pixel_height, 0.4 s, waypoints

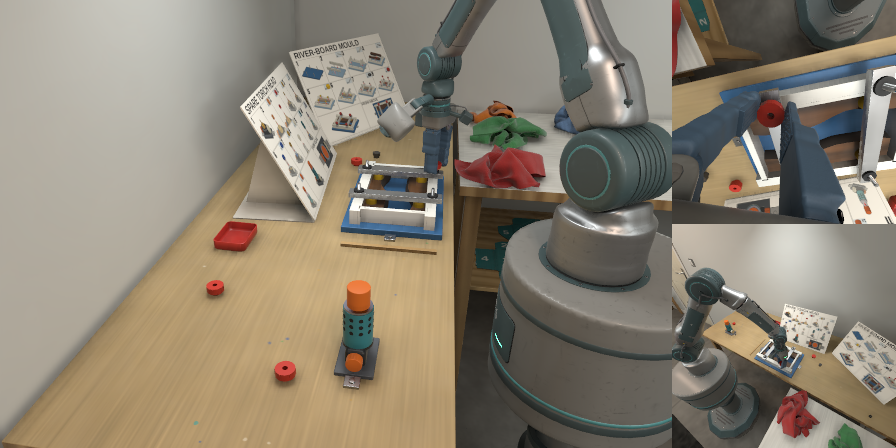R 230 520 1241, 1 100 -1, -63 0 -78, 31. Base. Camera 598, 0 48 88, 100 0 0

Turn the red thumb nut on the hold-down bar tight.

R427164079502610500470 B500500500
